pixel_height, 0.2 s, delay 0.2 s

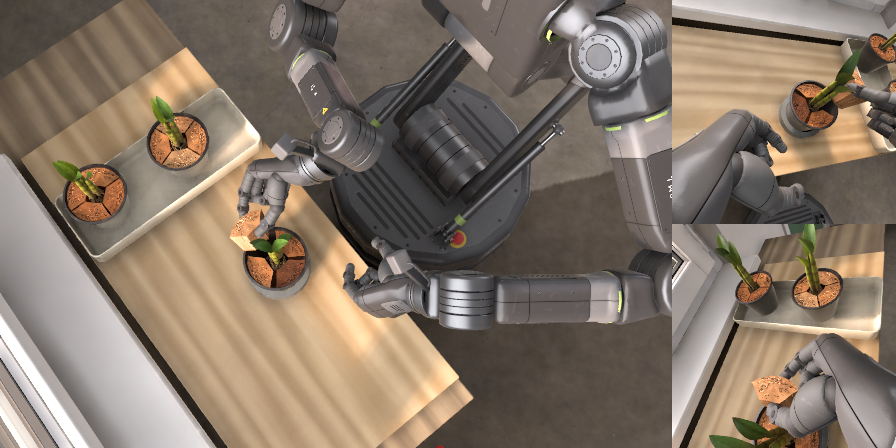R -132 1086 329, -38 59 -71, -64 39 66, 16, tips 15 24 124, 15 66 125, 7 45 63, -10 43 56, -22 42 51. L 41 1094 272, -22 60 76, 69 -46 56, 26, tips 15 -18 124, 15 -76 126, 7 -43 74, -10 -41 67, -21 -39 59. Base. Camera 1239, 0 96 29, 100 0 0

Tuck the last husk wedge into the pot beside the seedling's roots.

R255225135503499497485t501509498i501491498m500500500r500500500l500500500 L363257145500500500501t500500500m500499499r500500500l500500500 B500500500
